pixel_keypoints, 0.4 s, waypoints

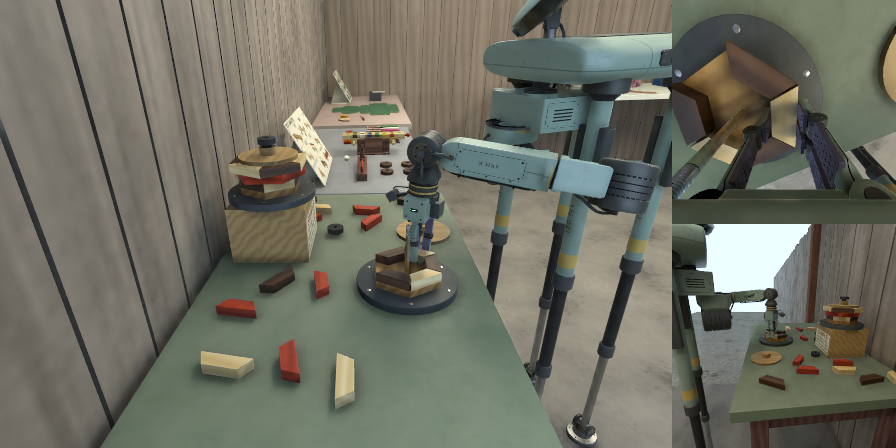R 191 63 970, 0 90 44, 56 -37 75, 29. Base. Camera 531, -4 -91 -42

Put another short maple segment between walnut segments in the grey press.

R584471502573549494585532508 B500500500
